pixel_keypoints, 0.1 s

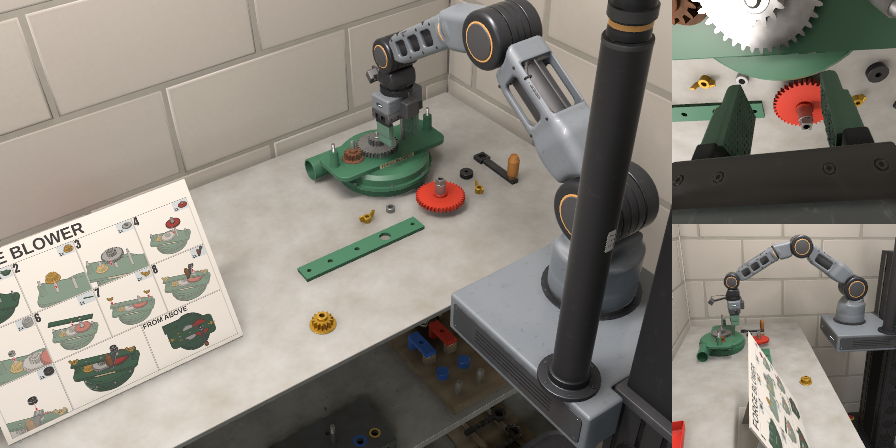R 133 -195 1649, 8 78 62, 78 -43 45, 56. Base. Camera 1015, -7 -78 -62

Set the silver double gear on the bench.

R544275513533361511559340513 B500500500
